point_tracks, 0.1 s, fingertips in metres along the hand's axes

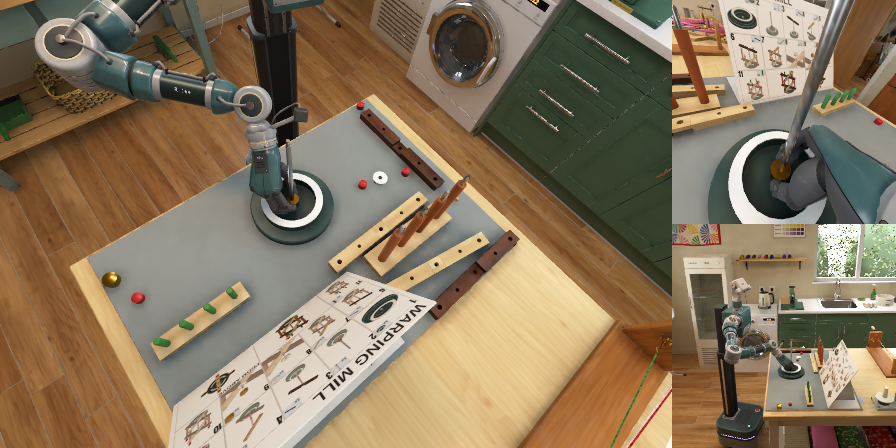R -105 -58 765, 34 46 82, -18 89 -42, 24, tips 16 27 124, 24 67 125, 6 66 125, -10 43 56, -22 42 51. Base. Camera 726, 9 -41 -91
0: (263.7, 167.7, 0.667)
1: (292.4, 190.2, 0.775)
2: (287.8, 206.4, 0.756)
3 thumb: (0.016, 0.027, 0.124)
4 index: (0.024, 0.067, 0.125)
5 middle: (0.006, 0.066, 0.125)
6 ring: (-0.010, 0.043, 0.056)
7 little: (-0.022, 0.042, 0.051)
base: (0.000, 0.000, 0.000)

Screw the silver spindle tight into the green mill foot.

0: (267.4, 161.1, 0.674)
1: (293.6, 193.5, 0.771)
2: (286.7, 202.7, 0.760)
3 thumb: (0.015, 0.043, 0.120)
4 index: (0.023, 0.059, 0.123)
5 middle: (0.006, 0.057, 0.122)
6 ring: (-0.011, 0.043, 0.055)
